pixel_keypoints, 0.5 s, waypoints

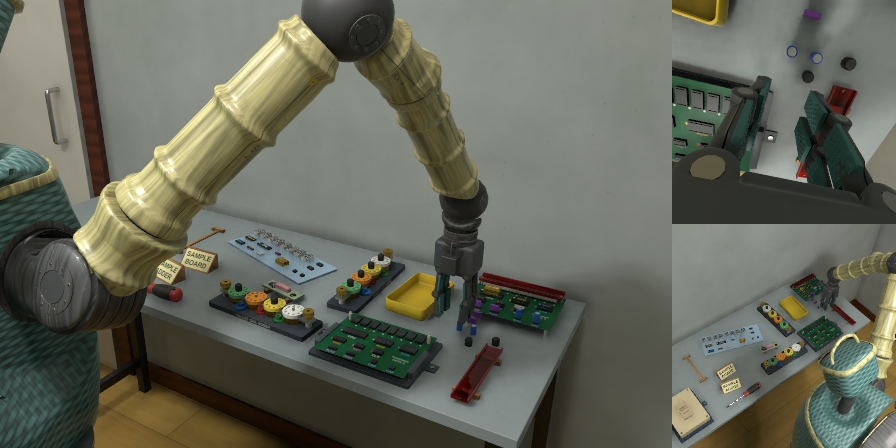R 234 166 1248, 0 92 39, 82 22 -52, 38. Base. Camera 715, 0 -93 -38

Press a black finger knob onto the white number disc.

R634552499616627499643640499 B500500500
